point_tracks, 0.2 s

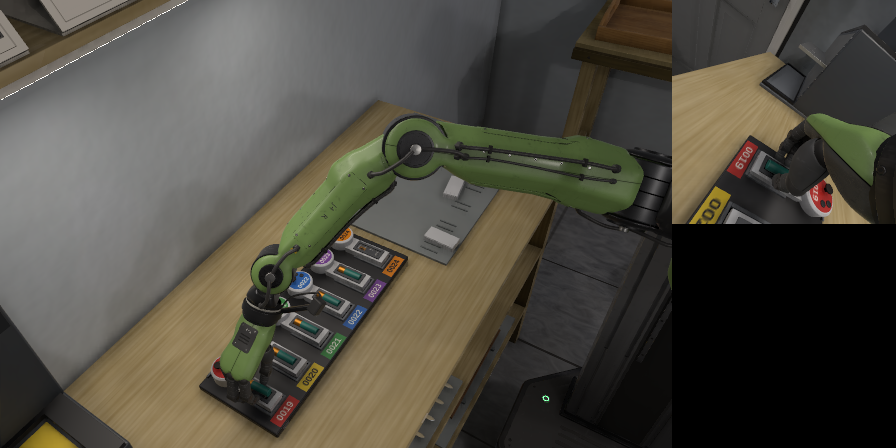R -134 276 975, 4 70 71, -56 61 -56, 19, tips 15 30 125, 24 64 125, 7 64 125, -10 40 66. Base. Camera 918, -5 -72 -70
0: (245.1, 346.7, 0.890)
1: (263.4, 376.9, 0.986)
2: (248.7, 394.5, 0.964)
3: (0.015, 0.030, 0.125)
4: (0.024, 0.064, 0.125)
5: (0.007, 0.064, 0.125)
6: (-0.010, 0.040, 0.066)
base: (0.000, 0.000, 0.000)

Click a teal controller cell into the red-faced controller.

0: (243.8, 340.1, 0.887)
1: (263.2, 372.6, 0.981)
2: (248.8, 390.1, 0.959)
4: (0.024, 0.065, 0.125)
